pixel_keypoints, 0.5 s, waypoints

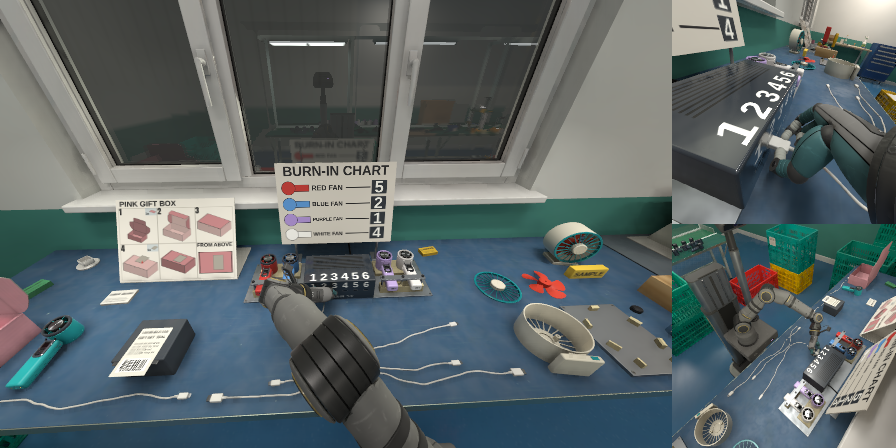R -37 230 720, 4 40 92, 100 -1 -4, 5, tips 13 26 91, 15 50 92, 5 38 53. Base. Camera 618, 0 -85 -53

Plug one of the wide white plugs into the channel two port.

R484595510485603508490603509t506522486i505478484m500500500 B500500500
